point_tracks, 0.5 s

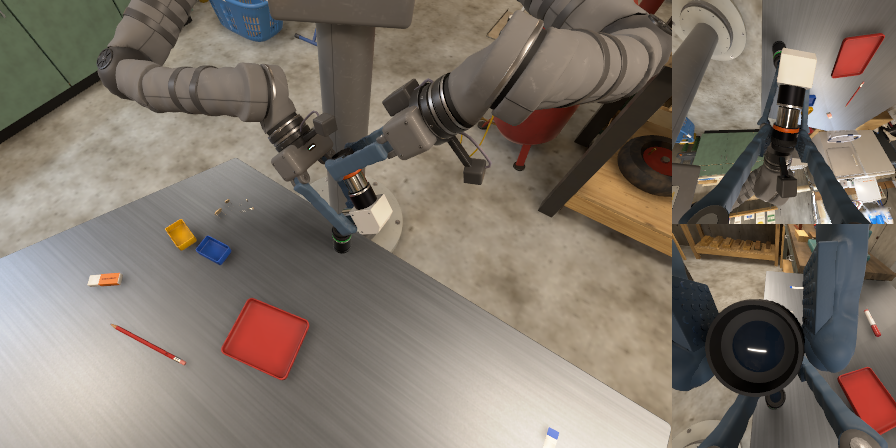R 28 -7 598, 58 77 26, -53 60 -60, 24. L 17 -95 518, -61 19 77, -55 60 -58, 36. Camera 662, -3 -50 -87
0: (309.5, 161.6, 0.567)
1: (357.8, 211.5, 0.611)
2: (345.0, 226.7, 0.585)
10: (408.4, 126.2, 0.426)
11: (335.8, 168.7, 0.502)
12: (355.9, 149.8, 0.534)

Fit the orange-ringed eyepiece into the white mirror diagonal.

0: (309.3, 161.5, 0.566)
1: (354.4, 215.3, 0.603)
2: (348.5, 222.2, 0.591)
10: (401.4, 142.3, 0.418)
11: (338.2, 173.9, 0.512)
12: (358.3, 157.4, 0.532)
